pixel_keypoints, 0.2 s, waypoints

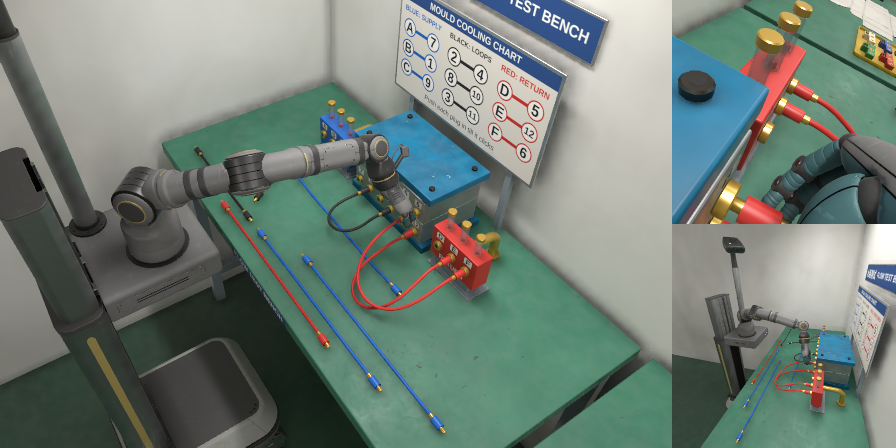R 174 -19 1489, 18 43 88, 42 78 -47, 10, tips 12 28 104, 20 51 105, 5 50 105. Base. Camera 1190, 0 -69 -72

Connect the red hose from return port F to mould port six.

R564450504568480502571489506t504524490i497486494m500489495 B500500500
